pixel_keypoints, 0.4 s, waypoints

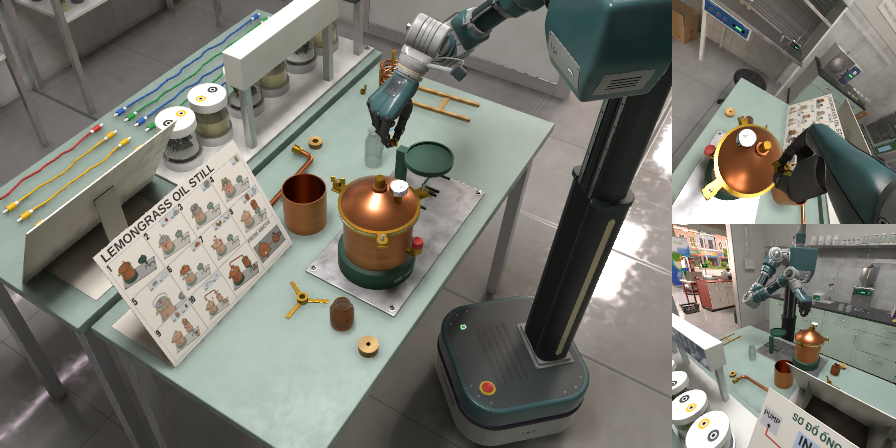R 118 -177 1428, 2 68 73, -74 50 -45, 2, tips 15 35 124, 16 59 125, 7 45 63, -10 43 56, -22 42 51. Base. Camera 1250, -1 -69 -73

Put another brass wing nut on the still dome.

R562311503561378502557383503t502509497i501491497m500500500r500500500l500500500 B500500500
